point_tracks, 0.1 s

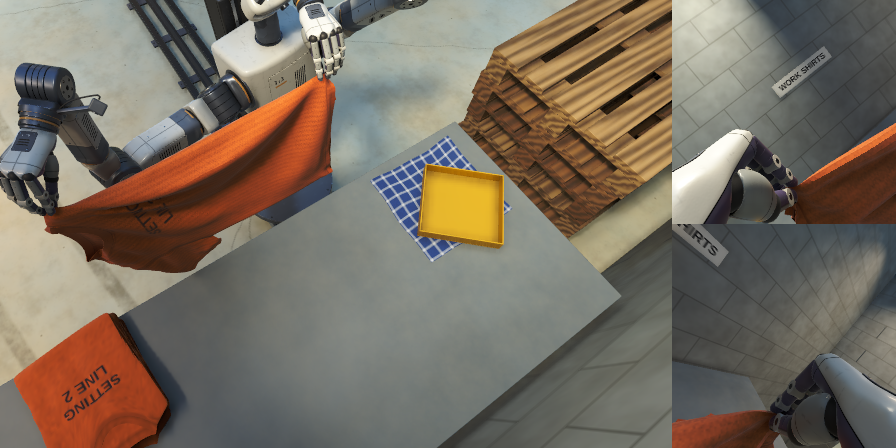R -530 -30 750, -7 85 52, -7 51 -86, 0, tips 14 36 126, 21 49 125, 4 50 127, -13 47 122, -28 49 109. L -31 -336 908, 18 83 53, -28 -47 84, 0, tips 14 -39 125, 21 -51 126, 4 -49 126, -13 -47 122, -27 -49 109. Base. Camera 2006, 2 -40 -91
0: (25.5, 144.2, 0.687)
1: (50.4, 203.9, 0.758)
2: (43.1, 209.1, 0.741)
3: (0.014, 0.036, 0.126)
4: (0.021, 0.049, 0.125)
5: (0.004, 0.050, 0.127)
6: (-0.013, 0.047, 0.122)
7: (-0.028, 0.049, 0.109)
10: (309.7, 12.7, 0.845)
11: (319.8, 71.4, 0.917)
12: (322.1, 72.9, 0.900)
13: (0.014, -0.039, 0.125)
14: (0.021, -0.051, 0.126)
15: (0.004, -0.049, 0.126)
16: (-0.013, -0.047, 0.122)
17: (-0.027, -0.049, 0.109)
base: (0.000, 0.000, 0.000)

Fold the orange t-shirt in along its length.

0: (35.0, 154.0, 0.710)
1: (58.4, 211.0, 0.781)
2: (51.5, 216.2, 0.764)
3: (0.017, 0.061, 0.117)
4: (0.020, 0.040, 0.121)
5: (0.004, 0.042, 0.123)
10: (309.7, 22.4, 0.867)
11: (319.6, 79.0, 0.939)
12: (321.8, 80.5, 0.922)
13: (0.017, -0.059, 0.117)
14: (0.020, -0.039, 0.121)
15: (0.005, -0.044, 0.123)
16: (-0.013, -0.048, 0.122)
17: (-0.027, -0.050, 0.109)
